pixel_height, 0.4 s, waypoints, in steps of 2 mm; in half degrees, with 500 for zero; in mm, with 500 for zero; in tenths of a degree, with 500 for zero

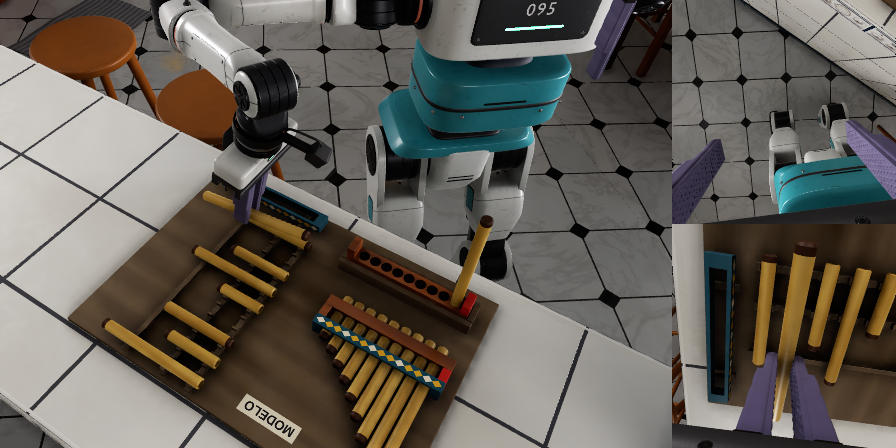R -114 667 570, -18 98 11, -51 0 -86, 14. L 457 468 693, 0 100 0, -99 0 -17, 128. Base. Camera 1668, 3 77 63, 100 -4 0

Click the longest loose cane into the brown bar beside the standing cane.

R309201532466500442486 L639064600 B500500500
